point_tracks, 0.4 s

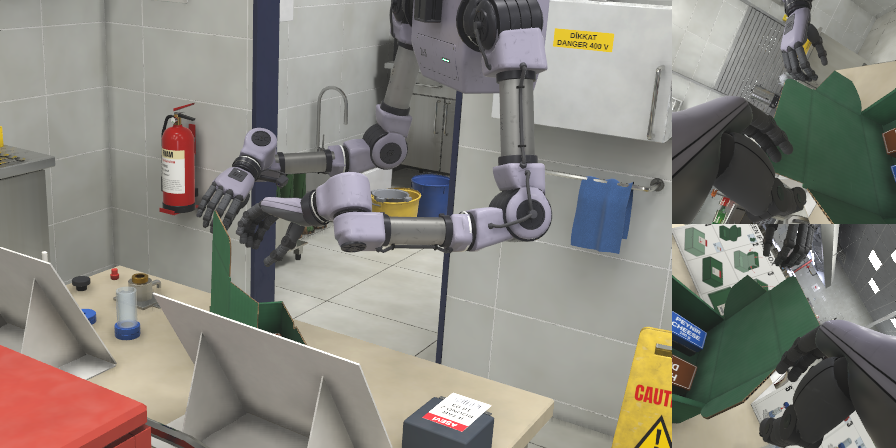R -246 10 1970, -42 91 1, -5 -1 -100, 51, tips 15 14 124, 23 79 126, 5 80 126, -14 80 122, -35 80 109. L -138 49 1703, -57 79 22, 56 57 -60, 38, tips 15 -20 124, 23 -73 125, 5 -73 125, -13 -74 122, -34 -74 109. Base. Camera 857, 4 -95 -30
0: (243.9, 177.0, 1.969)
1: (223.4, 227.9, 2.006)
2: (217.6, 227.6, 1.935)
3: (0.015, 0.014, 0.124)
4: (0.023, 0.079, 0.126)
5: (0.005, 0.080, 0.126)
6: (-0.014, 0.080, 0.122)
7: (-0.035, 0.080, 0.109)
10: (297.2, 198.0, 1.676)
11: (268.9, 258.7, 1.686)
12: (253.0, 240.3, 1.721)
13: (0.015, -0.020, 0.124)
14: (0.023, -0.073, 0.125)
15: (0.005, -0.073, 0.125)
16: (-0.013, -0.074, 0.122)
17: (-0.034, -0.074, 0.109)
base: (0.000, 0.000, 0.000)

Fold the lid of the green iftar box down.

0: (227.2, 181.4, 1.980)
1: (216.0, 237.9, 1.999)
2: (200.1, 228.7, 1.924)
3: (0.015, 0.008, 0.124)
4: (0.024, 0.085, 0.126)
5: (0.005, 0.086, 0.126)
6: (-0.014, 0.086, 0.122)
7: (-0.036, 0.085, 0.109)
10: (290.8, 184.7, 1.662)
11: (262.3, 241.8, 1.698)
12: (243.4, 220.7, 1.713)
13: (0.015, -0.021, 0.124)
14: (0.023, -0.071, 0.125)
15: (0.005, -0.072, 0.125)
16: (-0.013, -0.073, 0.122)
17: (-0.034, -0.073, 0.109)
